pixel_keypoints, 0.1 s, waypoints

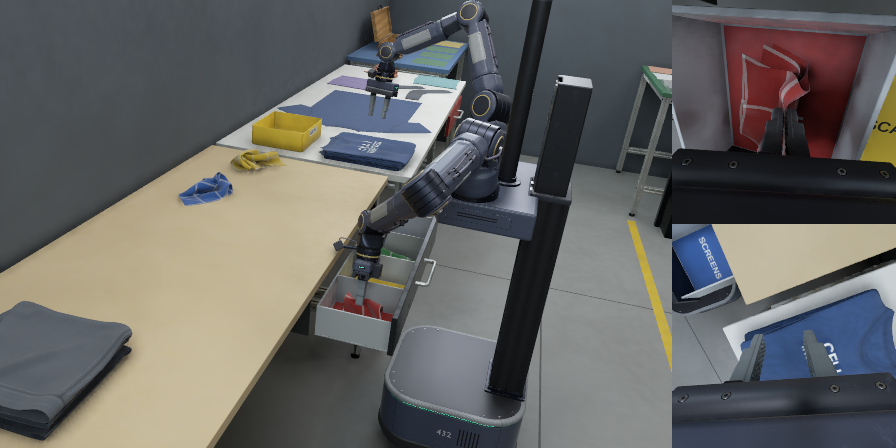R 152 -404 2378, -17 95 28, -85 -29 45, 42. L 67 215 1820, -16 98 15, 26 -11 96, 3. Base. Camera 1633, 8 -90 -42

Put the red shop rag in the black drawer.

R546286500547338500533332500 L530553503524613504523615508 B499500500
